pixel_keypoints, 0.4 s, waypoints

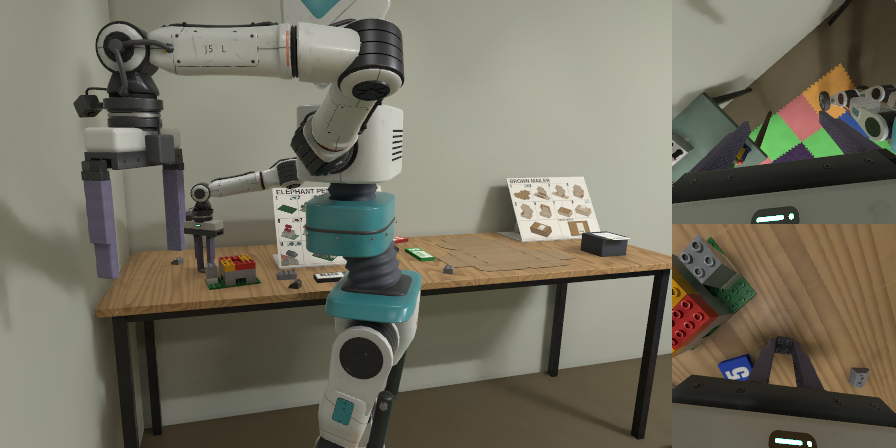R -443 149 1581, 0 98 20, -93 -8 37, 31. L -256 40 626, -1 98 20, 27 -19 95, 128. Base. Camera 1257, 1 -98 -20

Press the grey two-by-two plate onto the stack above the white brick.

R368508497372560501367559494 L303409500 B500500500
